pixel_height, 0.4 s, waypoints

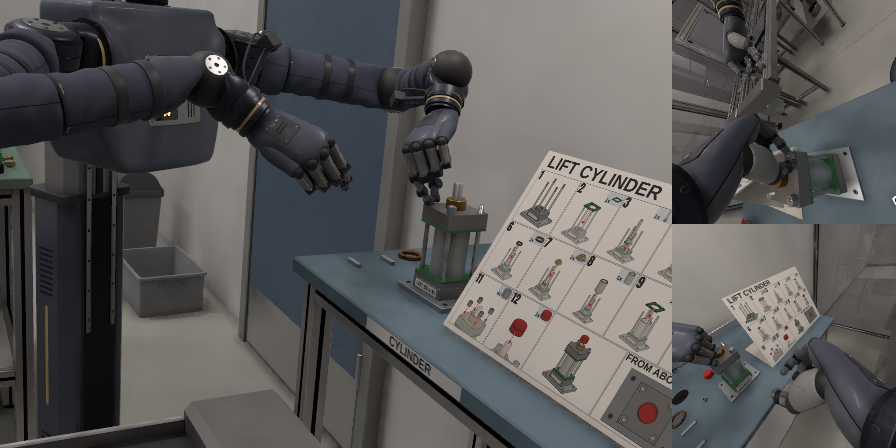R 16 222 1054, 48 71 52, 74 0 -68, 11, tips 15 28 124, 15 65 125, 6 43 74, -10 40 66, -21 39 59. L 176 261 1194, 27 94 -21, 62 0 79, 0, tips 15 -36 124, 16 -58 126, 7 -44 64, -10 -41 57, -22 -41 52. Base. Camera 427, 2 26 97, 100 -9 0

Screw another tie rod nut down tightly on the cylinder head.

R332179205500500500501t500500500i500500500m500500500l499500500 L430194165500578500499t501483494i502517494m500499499r500499499l500500500 B500500500
